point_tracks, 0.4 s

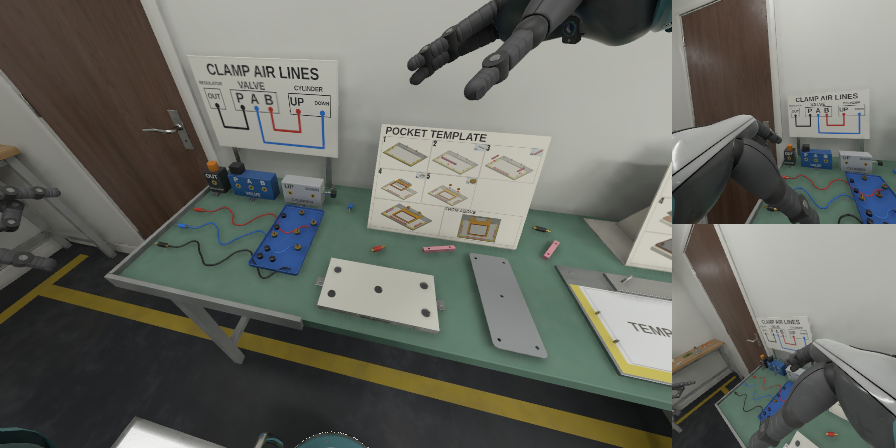R 107 -150 224, -82 49 28, -14 -66 74, 96, tips 15 -12 123, 21 106 124, 4 106 125. L -418 2 323, 54 10 84, 36 87 -33, 72, tips 15 12 123, 16 -105 124, 6 -44 74. Base. Head 13 43. Camera 490, 0 -73 -69
0: (577.9, -23.6, 0.190)
1: (478.4, 84.4, 0.181)
2: (418.3, 65.1, 0.267)
3: (0.015, -0.012, 0.123)
4: (0.021, 0.106, 0.124)
5: (0.004, 0.106, 0.125)
10: (-151.2, 213.5, 0.223)
11: (42.3, 254.0, 0.308)
12: (47.1, 198.0, 0.338)
13: (0.015, 0.012, 0.123)
14: (0.016, -0.105, 0.124)
15: (0.006, -0.044, 0.074)
base: (0.000, 0.000, 0.000)
head: (0.220, 0.757)

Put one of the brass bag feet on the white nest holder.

0: (577.6, -23.3, 0.191)
1: (478.3, 84.4, 0.181)
2: (418.4, 65.2, 0.267)
10: (9.7, 186.4, 0.282)
11: (114.3, 245.6, 0.368)
12: (134.2, 195.8, 0.400)
14: (0.016, -0.106, 0.124)
